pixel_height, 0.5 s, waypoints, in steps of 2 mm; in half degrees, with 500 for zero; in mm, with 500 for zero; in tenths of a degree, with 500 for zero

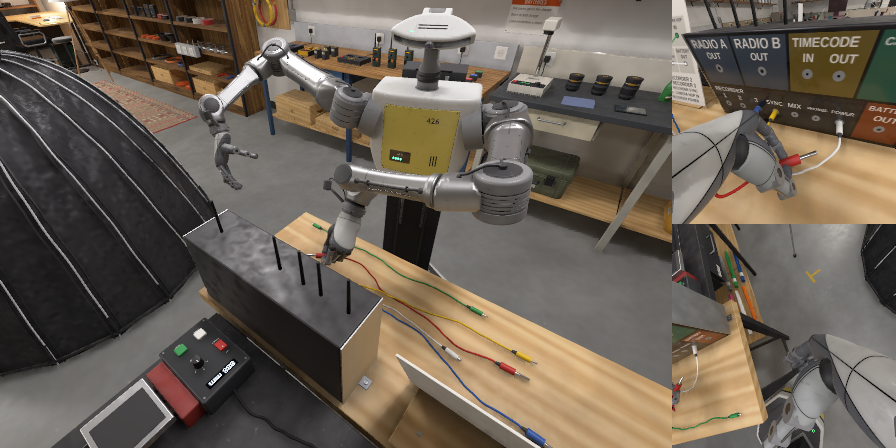R -322 555 950, 81 47 -35, -57 77 -30, 104, tips 9 -10 133, 25 112 135, 7 113 135, -11 113 131. L -52 651 636, -46 88 11, 3 -11 99, 1, tips 18 -38 122, 19 -63 123, 7 -49 68, -11 -47 60. Base. Camera 1576, -2 64 77, 100 3 0

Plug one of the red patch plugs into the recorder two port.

R244170510t500500500i500500500m500500500r500500500 L356280467513432500499t501485494i502514493m500501500r500500500
